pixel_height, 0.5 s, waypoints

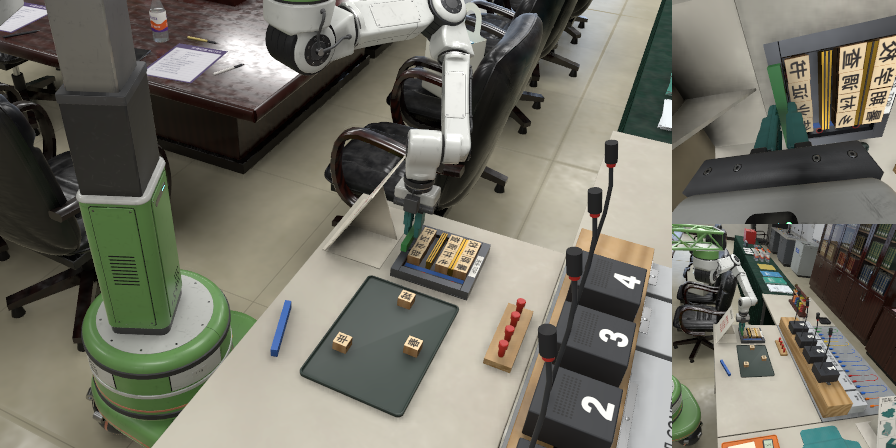R 207 975 1266, 0 100 0, 90 0 -43, 13. Base. Camera 1042, 2 61 80, 100 -3 0

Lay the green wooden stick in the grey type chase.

R412233052500500500495 B500500500
